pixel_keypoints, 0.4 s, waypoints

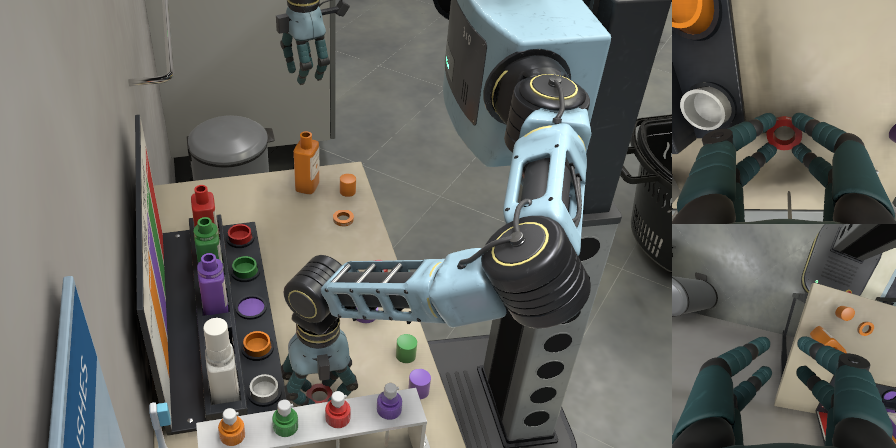R -60 -299 1540, 0 75 66, 44 59 -67, 28, tips 19 -22 131, 19 22 131, -19 22 131, -19 -22 131. L -25 249 1176, 0 75 66, 98 -12 15, 15, tips 19 16 129, 19 -16 130, -19 -16 130, -19 17 130. Base. Camera 1789, 0 -75 -66

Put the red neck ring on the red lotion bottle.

R467184500463261500473278500i500500500m500500500r500499500 L432518532443603529430607531t500493498i500513495m500512495r500486495 B500500500
